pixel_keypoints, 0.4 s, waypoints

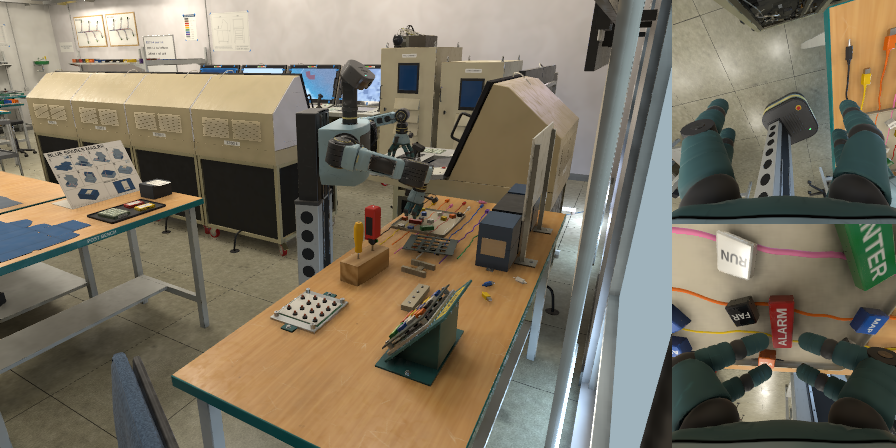R 328 -27 2010, -18 89 42, -42 32 -85, 25, tips 19 -20 109, 19 20 109, -19 20 109, -19 -20 109. L 328 -326 2329, 1 94 35, 70 24 -67, 112, tips 19 66 131, 19 -66 131, -19 -66 131, -19 66 131. Base. Camera 703, -1 -94 -35

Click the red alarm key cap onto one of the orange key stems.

R580457502575492500572496505t500505500i500492500m500492500r500508500 L564367500 B500500500
